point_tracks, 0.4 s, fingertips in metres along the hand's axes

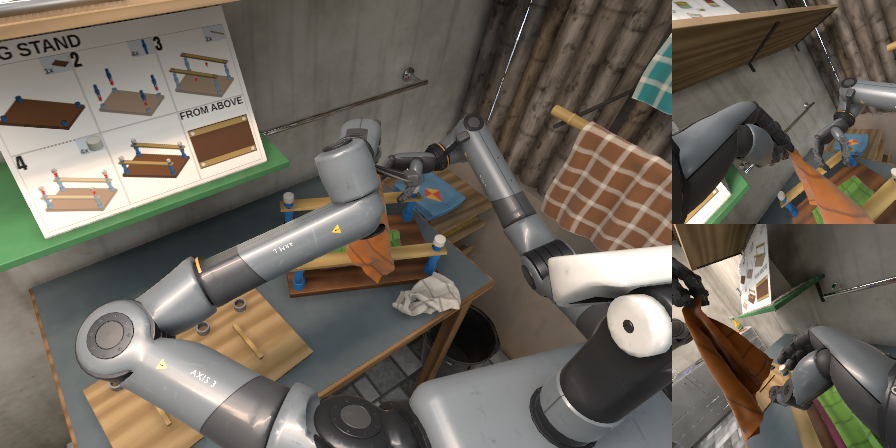R 122 -69 989, -42 85 -31, -90 -38 20, 36, tips 17 21 124, 26 73 125, 6 73 124, -15 73 121. L 63 -117 807, 13 29 95, -6 96 -29, 0, tips 12 -47 122, 24 -50 124, 6 -54 128, -13 -48 121. Base. Camera 1730, 7 -70 -71
0: (409.5, 149.1, 1.026)
1: (401.2, 196.6, 0.984)
2: (377.9, 187.5, 0.995)
3 thumb: (0.017, 0.021, 0.124)
4 index: (0.026, 0.073, 0.125)
5 middle: (0.006, 0.073, 0.124)
6 ring: (-0.015, 0.073, 0.121)
10: (365.1, 125.8, 0.693)
11: (369.2, 163.8, 0.804)
12: (369.7, 153.7, 0.810)
13 thumb: (0.012, -0.047, 0.122)
14 index: (0.024, -0.050, 0.124)
15 middle: (0.006, -0.054, 0.128)
16 ring: (-0.013, -0.048, 0.121)
base: (0.000, 0.000, 0.000)

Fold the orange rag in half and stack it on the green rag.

0: (404.2, 152.6, 1.044)
1: (399.4, 198.5, 0.993)
2: (375.7, 190.4, 1.003)
5 middle: (0.006, 0.074, 0.124)
10: (364.8, 125.7, 0.693)
11: (369.1, 163.7, 0.804)
12: (369.6, 153.7, 0.809)
13 thumb: (0.021, -0.074, 0.109)
14 index: (0.023, -0.034, 0.117)
15 middle: (0.006, -0.038, 0.120)
